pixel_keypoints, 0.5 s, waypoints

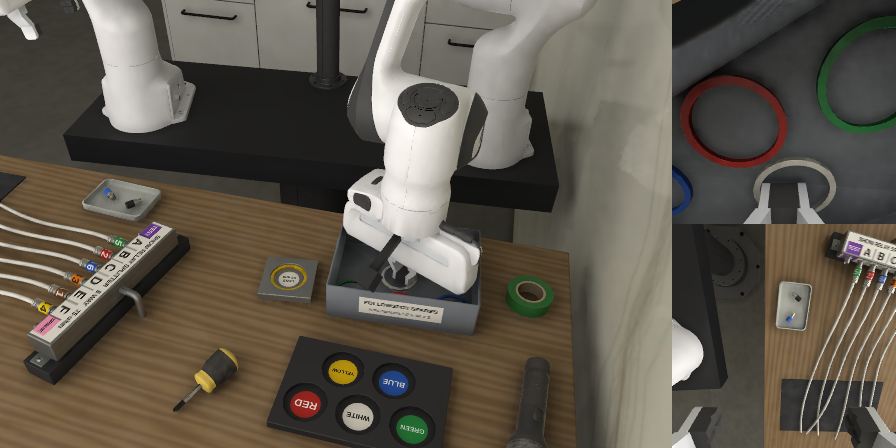R -396 -289 845, 14 78 61, -21 63 -75, 80. L 98 72 874, -2 75 67, -78 -43 46, 0. Camera 1423, 1 -76 -65

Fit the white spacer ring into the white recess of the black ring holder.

R176098500 L574478501557566504577583495
